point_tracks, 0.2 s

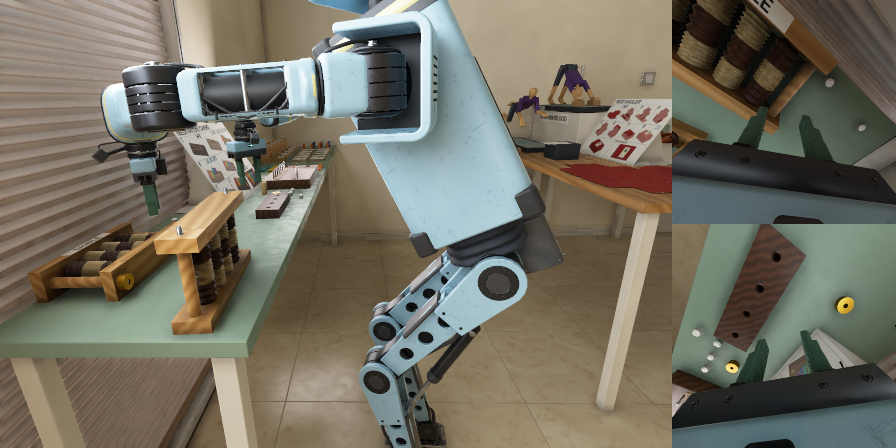R -270 -142 1184, 5 94 32, -71 26 -65, 46. L -438 -40 899, 4 95 32, -37 -28 88, 46. Base. Camera 1109, -5 -95 -32
0: (244.8, 139.7, 1.146)
1: (258.4, 176.4, 1.206)
2: (240.5, 180.2, 1.163)
10: (142.5, 156.0, 0.860)
11: (153.6, 202.9, 0.928)
12: (152.0, 209.6, 0.870)
base: (0.000, 0.000, 0.000)

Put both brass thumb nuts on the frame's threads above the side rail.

0: (244.6, 139.8, 1.146)
1: (258.3, 176.5, 1.206)
2: (240.4, 180.3, 1.163)
10: (142.4, 156.2, 0.860)
11: (153.5, 203.0, 0.928)
12: (151.9, 209.8, 0.870)
base: (0.001, -0.002, -0.096)
